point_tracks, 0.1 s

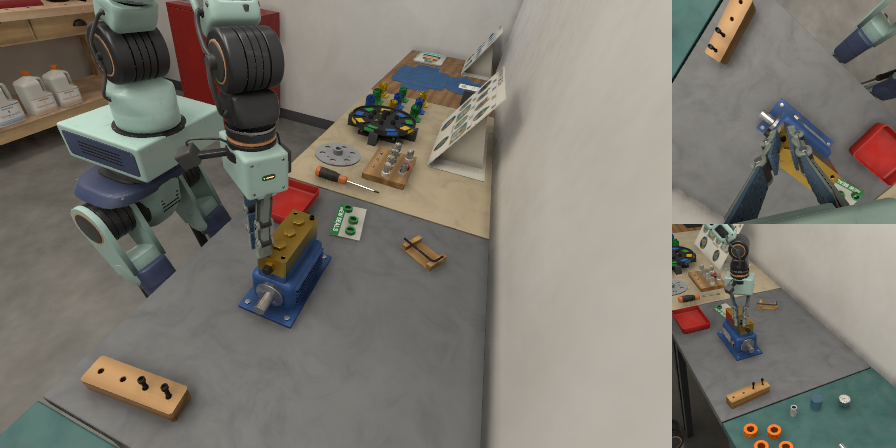R -127 30 547, -9 77 63, -56 -57 61, 15. Base. Camera 541, 10 -76 -64
0: (254.3, 179.7, 0.471)
1: (263.5, 247.2, 0.537)
2: (254.8, 234.7, 0.558)
base: (0.000, 0.000, 0.000)

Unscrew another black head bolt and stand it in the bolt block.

0: (262.7, 182.9, 0.469)
1: (269.0, 249.6, 0.536)
2: (263.0, 236.6, 0.557)
base: (0.000, 0.000, 0.001)
